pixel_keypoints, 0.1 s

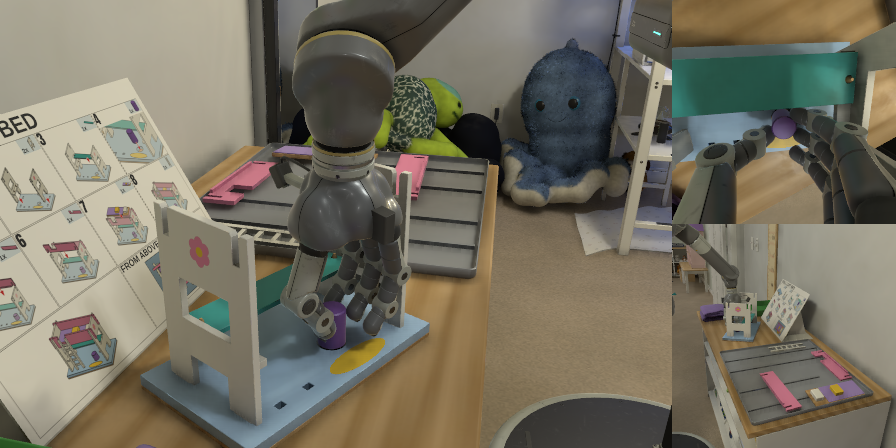R 5 97 714, -1 86 51, 73 -34 59, 23, tips 0 -24 176, 30 16 178, 0 23 178, -30 19 178. Base. Camera 429, 1 -92 -39

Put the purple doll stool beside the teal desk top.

R505495502494643508512626496t500508498i500491497m500500500r500500500
